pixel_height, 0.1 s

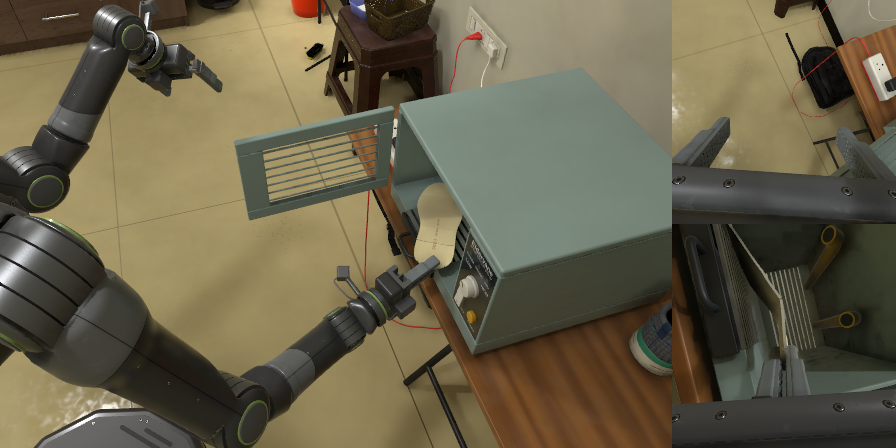R 173 863 640, 80 -12 59, -4 -99 -16, 4. L -293 690 952, 33 85 41, 94 -25 -23, 110. Camera 951, 0 76 65, 100 1 0

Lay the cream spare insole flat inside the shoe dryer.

R429271069490500502496 L190086261
